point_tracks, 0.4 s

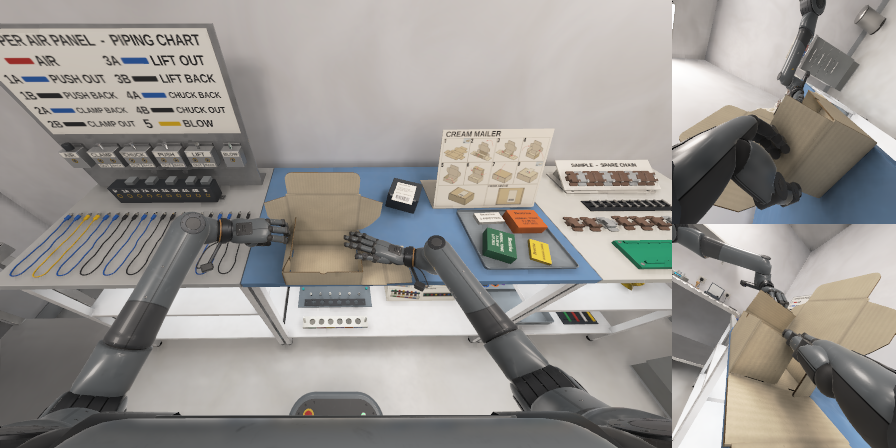R 94 129 750, -60 44 67, -71 -67 -20, 28, tips 59 103 74, 33 143 96, 6 153 101, -22 143 98. L -182 50 675, 32 24 92, -93 25 26, 45, tips 17 -17 124, 26 -77 124, 6 -80 125, -16 -82 121. Base. Head 0 49. Camera 1516, 0 -66 -75
0: (390.5, 248.5, 0.669)
1: (368.1, 266.1, 0.754)
2: (358.1, 256.9, 0.745)
3: (0.059, 0.103, 0.074)
4: (0.033, 0.143, 0.096)
5: (0.006, 0.153, 0.101)
6: (-0.022, 0.143, 0.098)
10: (247.8, 231.7, 0.565)
11: (265.6, 242.1, 0.684)
12: (284.1, 237.2, 0.667)
13: (0.017, -0.017, 0.124)
14: (0.026, -0.077, 0.124)
15: (0.006, -0.080, 0.125)
16: (-0.016, -0.082, 0.121)
base: (0.000, 0.000, 0.000)
head: (-0.001, 0.849)

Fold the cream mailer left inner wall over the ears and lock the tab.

0: (389.6, 249.7, 0.679)
1: (368.1, 268.2, 0.762)
2: (358.1, 259.0, 0.754)
3: (0.060, 0.102, 0.074)
4: (0.033, 0.143, 0.097)
6: (-0.021, 0.137, 0.105)
10: (270.2, 241.9, 0.577)
11: (276.6, 245.7, 0.699)
12: (298.9, 242.7, 0.689)
13: (0.017, -0.012, 0.124)
14: (0.027, -0.084, 0.125)
15: (0.006, -0.081, 0.125)
base: (0.000, 0.000, 0.001)
head: (-0.003, 0.849)
